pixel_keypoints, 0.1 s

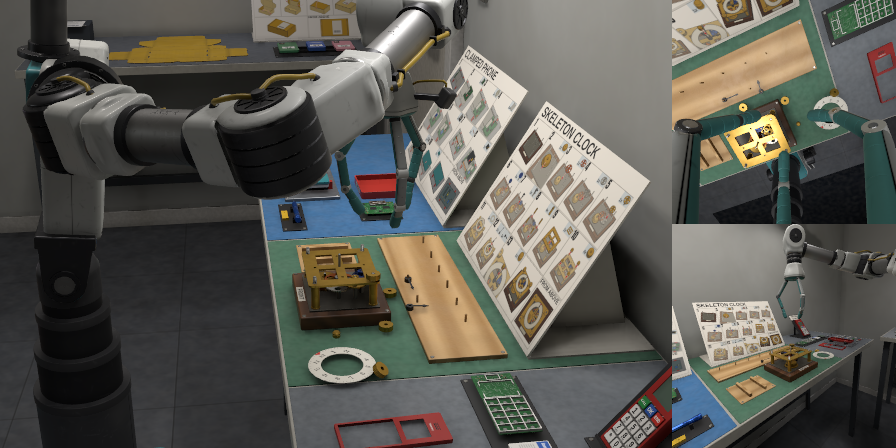R 72 -22 1317, 0 92 38, -71 27 -65, 66, tips 0 -41 200, 36 20 200, -32 18 200. Camera 683, -1 -92 -38

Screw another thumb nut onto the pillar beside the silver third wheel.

R552402508553506508547532506t500513500i489494500m511494500
